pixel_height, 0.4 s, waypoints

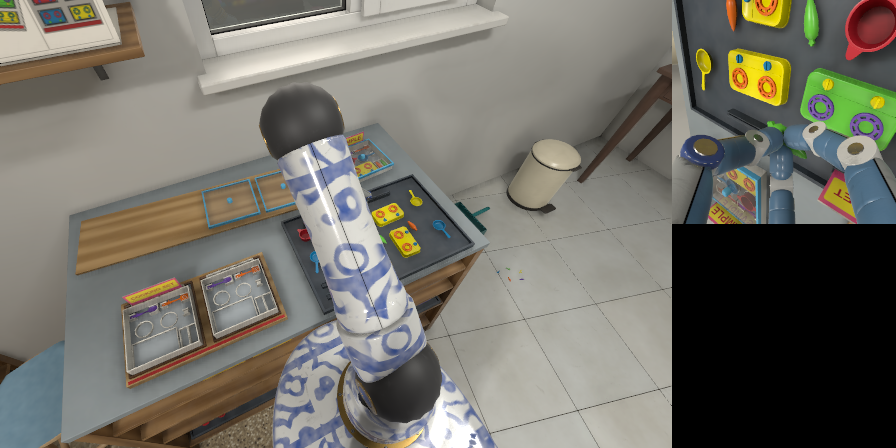R 66 686 593, 47 83 29, -87 49 2, 4, tips 0 -10 144, 9 4 146, -9 3 146. Base. Camera 781, 0 79 61, 100 0 0

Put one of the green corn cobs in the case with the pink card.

R318232095515534518496t500500500i496500498m505499498 B500500500
